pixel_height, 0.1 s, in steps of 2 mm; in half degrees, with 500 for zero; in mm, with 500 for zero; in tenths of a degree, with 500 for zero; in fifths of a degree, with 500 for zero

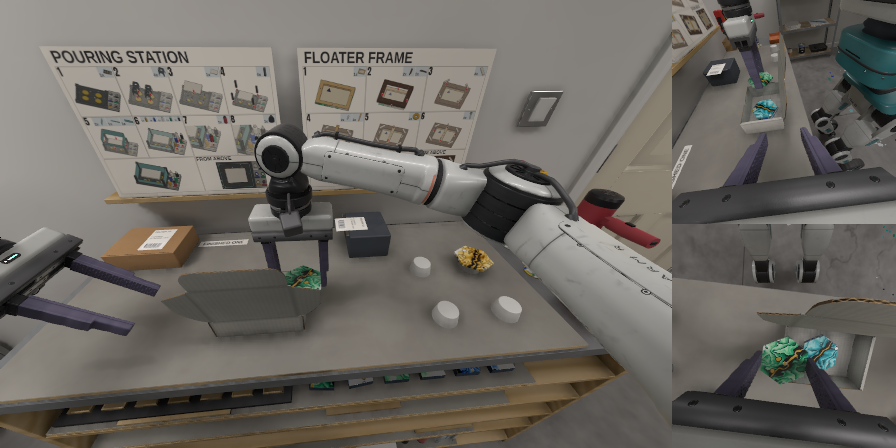R -70 355 305, 1 100 -1, -100 0 -5, 79. L -325 323 220, 76 64 6, 8 0 -100, 60. Base. Head -12 35. Camera 1290, 0 58 81, 100 0 0

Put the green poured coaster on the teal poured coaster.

R276280467501498501485 L136305484500500500500 B500500500 E500500
